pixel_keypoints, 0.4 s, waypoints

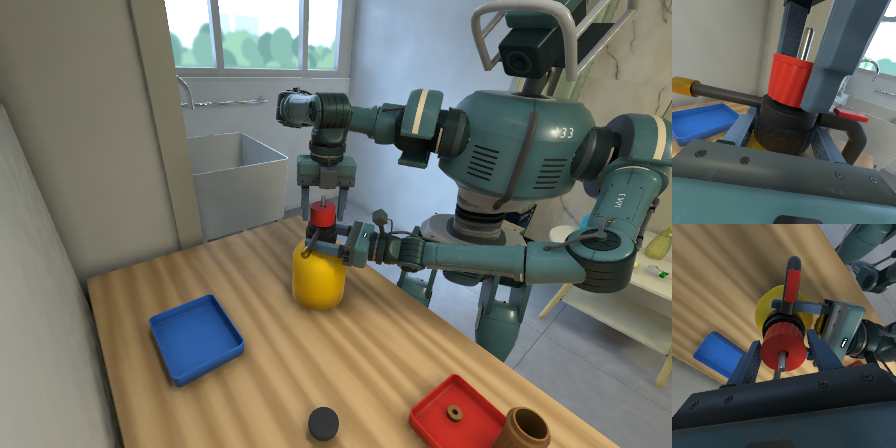R -27 -20 663, -8 87 49, 99 1 15, 62. L -44 24 692, -97 -19 17, 24 -47 85, 67. Base. Camera 534, 7 -87 -50

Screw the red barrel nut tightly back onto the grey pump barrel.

R490402500472484502500484497 L533531500484502494474528506
